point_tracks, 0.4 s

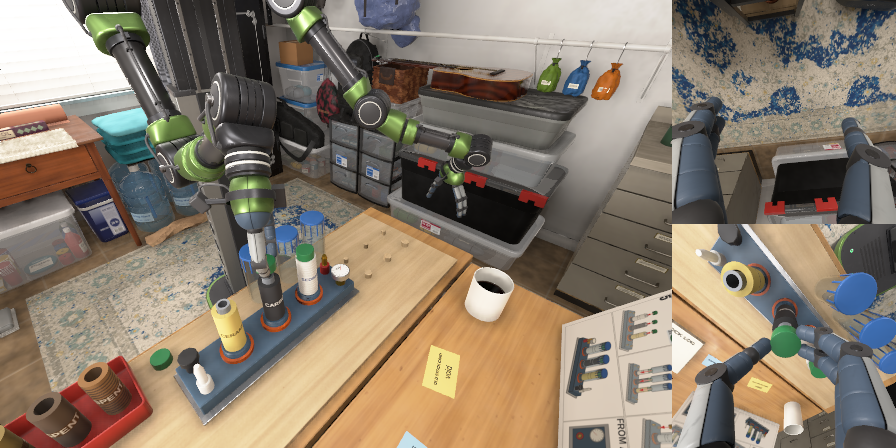R -116 58 499, 1 81 59, -16 -58 80, 26, tips 0 -22 145, 12 21 146, -12 22 146. L 393 -76 1108, 0 81 59, -55 -49 68, 126, tips 0 75 145, 12 -74 147, -12 -74 147. Base. Camera 1383, -1 -81 -59
0: (251.2, 195.3, 0.428)
1: (263.0, 269.0, 0.480)
2: (263.9, 249.8, 0.517)
3: (0.000, -0.022, 0.145)
4: (0.012, 0.021, 0.146)
5: (-0.012, 0.022, 0.146)
10: (451.2, 171.9, 1.037)
11: (428.6, 193.5, 1.157)
12: (460.7, 211.4, 1.058)
13: (0.000, 0.075, 0.145)
14: (0.012, -0.074, 0.147)
15: (-0.012, -0.074, 0.147)
base: (0.000, 0.000, 0.000)

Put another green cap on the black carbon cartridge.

0: (253.5, 204.7, 0.437)
1: (265.0, 272.8, 0.495)
2: (265.5, 259.6, 0.520)
3: (0.000, -0.015, 0.143)
4: (0.012, 0.015, 0.145)
5: (-0.012, 0.015, 0.145)
